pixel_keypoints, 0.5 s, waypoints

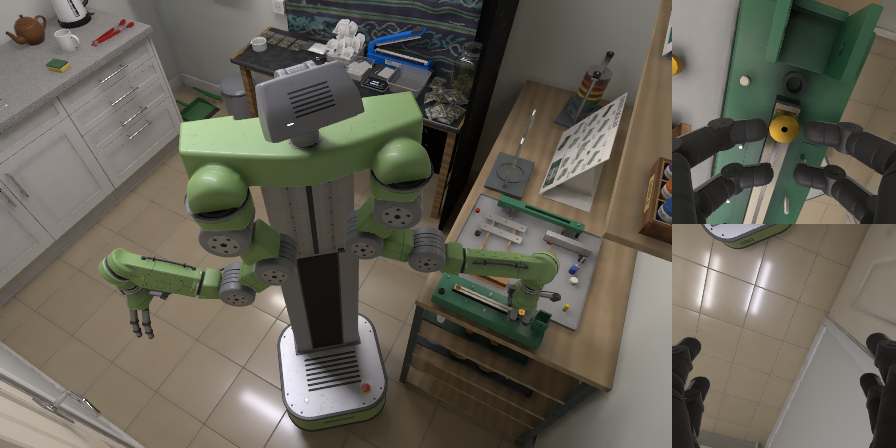R -550 266 1339, 4 62 79, -14 78 -61, 126, tips 18 -74 147, 18 74 147, -18 74 147, -18 -74 147. L 554 272 1366, 4 62 78, -27 76 -59, 24, tips 18 20 130, 18 -19 130, -18 -15 129, -18 15 129. Base. Camera 1341, -4 -62 -79

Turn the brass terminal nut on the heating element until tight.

R304600500r500500500 L688603497677637502676627493t500480490i500526484m500523486r500477486
